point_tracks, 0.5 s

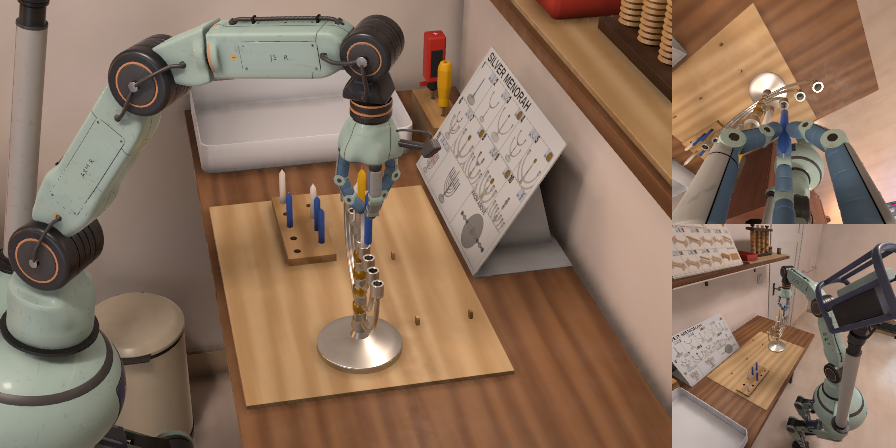R 48 -27 1649, -1 84 54, -77 34 -54, 6, tips 0 -11 146, 10 6 146, -9 5 146. Base. Camera 1201, 0 -84 -54
0: (369.4, 133.1, 1.584)
1: (374.4, 202.0, 1.656)
2: (360.8, 208.0, 1.642)
3: (0.000, -0.011, 0.146)
4: (0.010, 0.006, 0.146)
5: (-0.009, 0.005, 0.146)
base: (0.000, 0.000, 0.000)

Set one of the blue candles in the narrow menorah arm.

0: (369.2, 141.3, 1.592)
1: (372.8, 210.5, 1.662)
2: (362.5, 215.0, 1.651)
3: (0.000, -0.002, 0.141)
4: (-0.002, -0.001, 0.138)
5: (0.003, -0.002, 0.139)
